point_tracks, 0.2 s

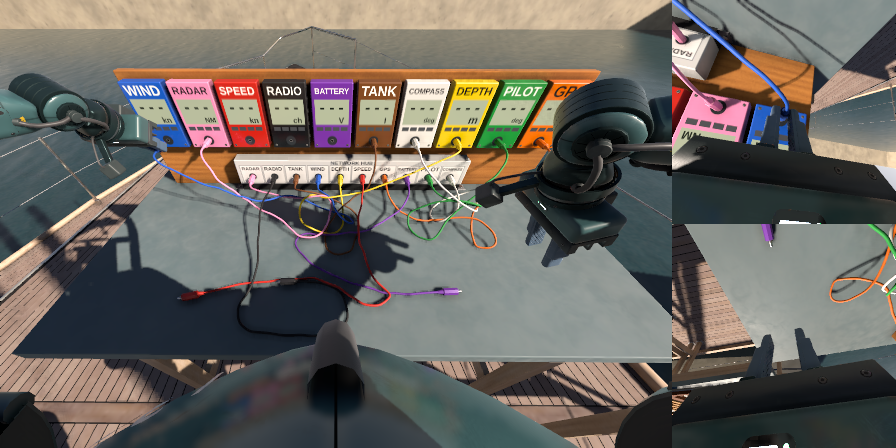R 319 38 375, 34 64 69, -6 -72 69, 31. L -417 -181 567, 0 -2 100, -100 0 0, 12. Base. Head 0 46. Camera 440, 0 -70 -72
0: (566.5, 190.8, 0.292)
1: (553.2, 261.2, 0.358)
2: (531.9, 235.1, 0.393)
10: (107.3, 125.6, 0.447)
11: (148.7, 145.3, 0.567)
12: (162.6, 145.3, 0.566)
base: (0.000, 0.000, 0.000)
head: (0.000, 0.801)

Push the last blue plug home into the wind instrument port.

0: (566.3, 190.8, 0.293)
1: (553.0, 261.2, 0.358)
2: (531.8, 235.1, 0.393)
10: (109.7, 123.9, 0.451)
11: (152.9, 143.8, 0.571)
12: (161.4, 143.8, 0.571)
